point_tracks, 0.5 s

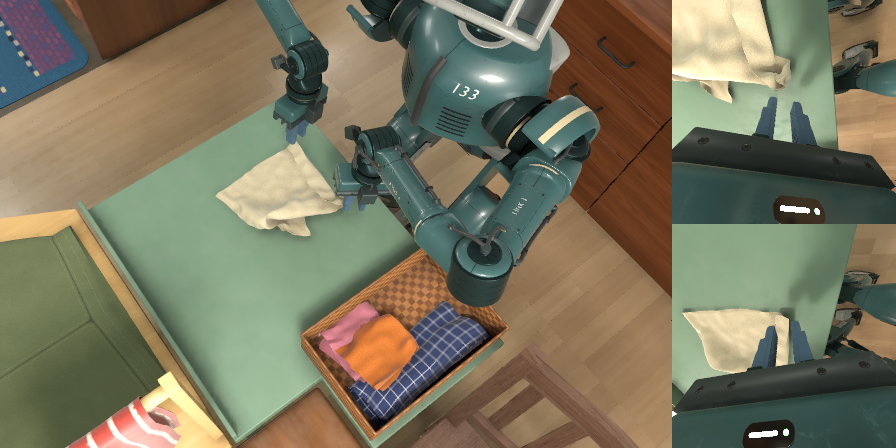R -84 -189 1364, -15 54 83, 63 -59 50, 20. L 37 -40 1302, -18 46 87, 97 -3 22, 20. Base. Camera 1212, 4 -42 -91
0: (301.5, 92.8, 1.264)
1: (288.8, 138.1, 1.354)
2: (301.5, 128.0, 1.374)
10: (366.7, 171.5, 1.198)
11: (363.0, 202.8, 1.307)
12: (343.5, 203.4, 1.298)
base: (0.000, 0.000, 0.000)

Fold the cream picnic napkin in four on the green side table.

0: (288.8, 77.9, 1.259)
1: (280.7, 126.1, 1.348)
2: (292.7, 116.8, 1.366)
10: (369.5, 189.5, 1.160)
11: (365.5, 216.6, 1.272)
12: (346.8, 216.7, 1.265)
